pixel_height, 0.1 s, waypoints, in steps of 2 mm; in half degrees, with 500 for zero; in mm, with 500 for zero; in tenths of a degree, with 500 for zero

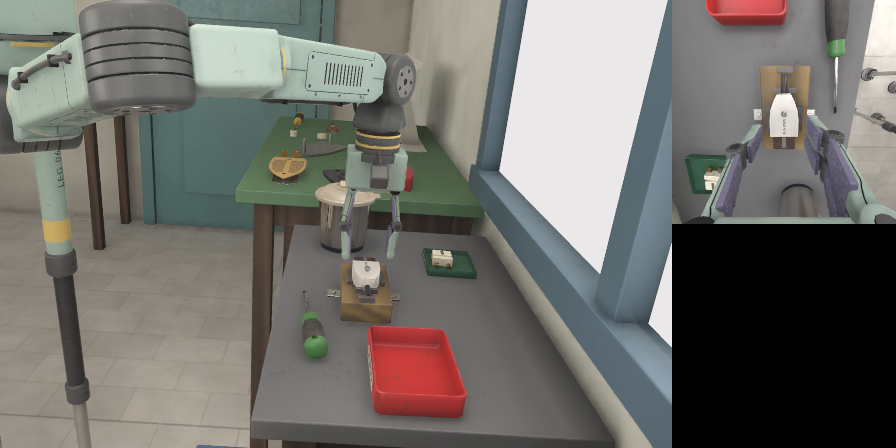R 71 330 809, 0 100 0, -100 0 0, 53. Base. Camera 1123, 2 35 94, 100 -6 0

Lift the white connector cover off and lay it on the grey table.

R367247395 B500500500
